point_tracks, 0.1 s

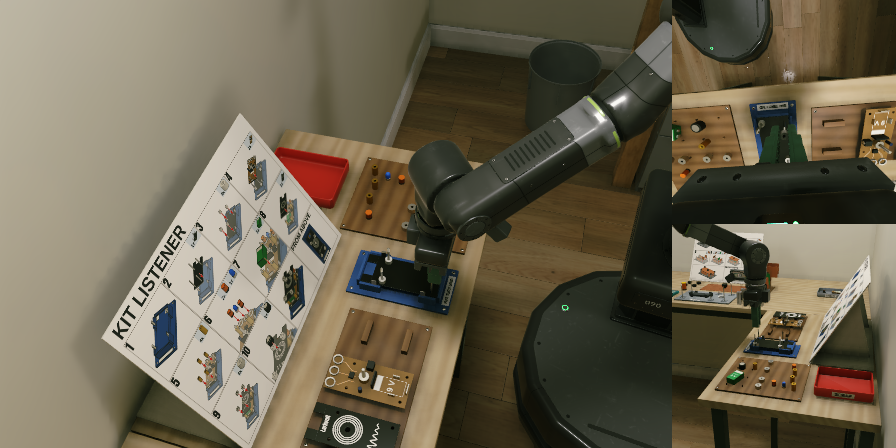R 159 75 1104, 8 63 78, -31 76 -58, 11. Camera 995, -8 -62 -78
0: (438.1, 223.0, 1.011)
1: (437.3, 262.8, 1.113)
2: (433.0, 278.3, 1.095)

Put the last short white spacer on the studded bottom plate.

0: (438.1, 223.5, 1.012)
1: (436.5, 265.9, 1.111)
2: (433.7, 275.9, 1.099)
